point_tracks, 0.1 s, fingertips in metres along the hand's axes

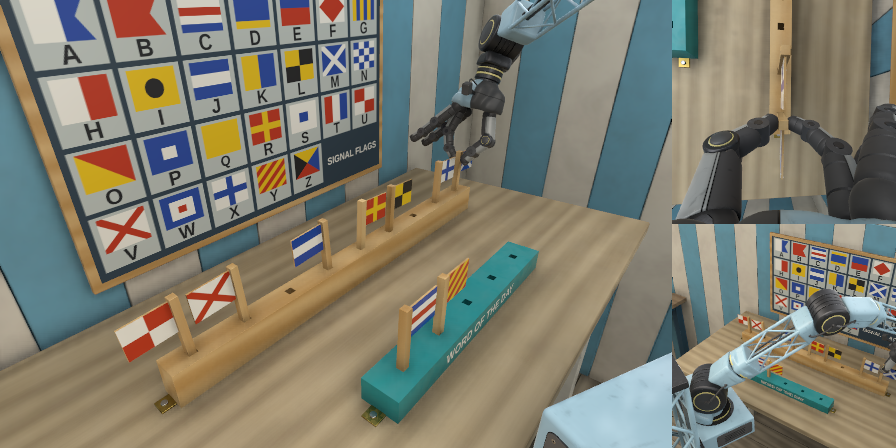R 304 -172 1019, -30 93 21, -71 -36 61, 8, tips 0 -18 175, 30 119 162, 0 13 177, -30 119 162. Base. Camera 476, -4 -89 -46
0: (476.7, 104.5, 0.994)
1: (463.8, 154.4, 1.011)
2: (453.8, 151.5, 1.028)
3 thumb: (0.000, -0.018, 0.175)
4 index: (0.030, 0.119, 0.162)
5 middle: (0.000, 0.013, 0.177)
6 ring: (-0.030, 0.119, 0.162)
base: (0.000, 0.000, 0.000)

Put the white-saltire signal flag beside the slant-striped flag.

0: (476.9, 103.0, 0.993)
1: (462.5, 152.6, 1.012)
2: (455.3, 150.5, 1.024)
3 thumb: (0.000, -0.006, 0.170)
4 index: (0.030, 0.113, 0.167)
5 middle: (0.000, -0.007, 0.168)
6 ring: (-0.030, 0.112, 0.167)
